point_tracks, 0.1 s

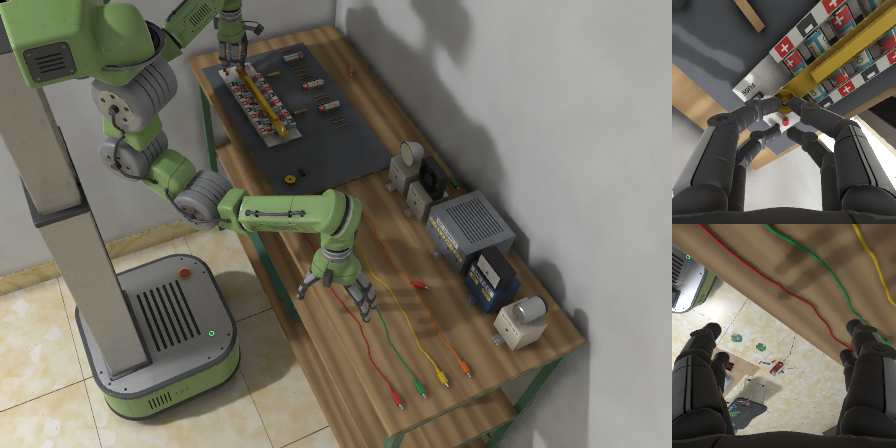R 1 157 1297, 0 69 72, 92 28 -26, 126, tips 18 -74 147, 18 74 147, -18 74 147, -18 -74 147. L -292 -469 1793, -5 61 79, -22 77 -60, 7, tips 19 12 147, 18 -11 145, -18 -11 147, -18 11 146. Base. Camera 1206, 6 -62 -78
0: (335.6, 261.0, 1.211)
1: (303.5, 287.5, 1.317)
2: (368.1, 309.3, 1.278)
3: (0.018, -0.074, 0.147)
4: (0.018, 0.074, 0.147)
5: (-0.018, 0.074, 0.147)
6: (-0.018, -0.074, 0.147)
10: (230.5, 24.7, 1.698)
11: (232.4, 63.3, 1.785)
12: (235.3, 57.7, 1.801)
13: (0.019, 0.012, 0.147)
14: (0.018, -0.011, 0.145)
15: (-0.018, -0.011, 0.147)
16: (-0.018, 0.011, 0.146)
base: (0.000, 0.000, 0.000)

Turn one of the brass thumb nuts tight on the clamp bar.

0: (335.9, 260.8, 1.211)
1: (303.7, 287.3, 1.317)
2: (368.2, 309.1, 1.279)
10: (232.4, 26.0, 1.710)
11: (231.7, 63.8, 1.798)
12: (238.8, 59.6, 1.811)
14: (0.018, -0.012, 0.147)
16: (-0.018, 0.012, 0.147)
